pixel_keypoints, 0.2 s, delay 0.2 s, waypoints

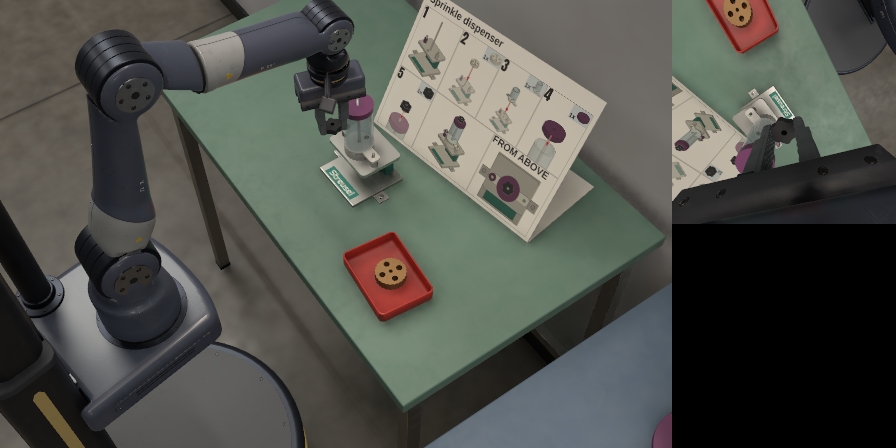R -6 -174 1537, 4 58 81, -96 25 -13, 26. Camera 1361, -5 -59 -81

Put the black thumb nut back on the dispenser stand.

R503230490509301492504314489
